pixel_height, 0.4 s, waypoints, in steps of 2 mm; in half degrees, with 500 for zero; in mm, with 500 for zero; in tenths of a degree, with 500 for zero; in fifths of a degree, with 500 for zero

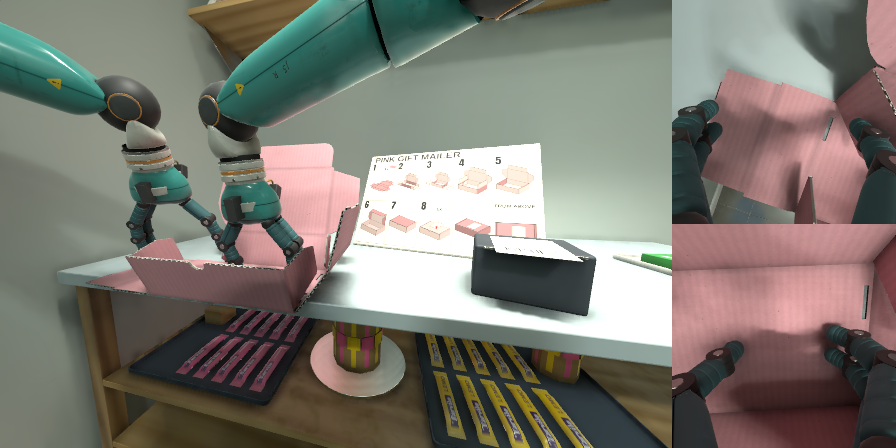R -117 127 354, 8 98 20, 97 -3 -22, 77, tips 0 -47 145, 12 47 147, -12 47 147. L -299 93 428, -3 92 40, 100 1 6, 122, tips 0 71 144, 12 -68 147, -12 -68 146. Base. Head 14 8. Camera 947, 0 14 99, 100 0 0

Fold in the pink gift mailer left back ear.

R265281401499500498511t500493500m500505501 L200246421505495500499t500499501i500500500m500499500 B500500500
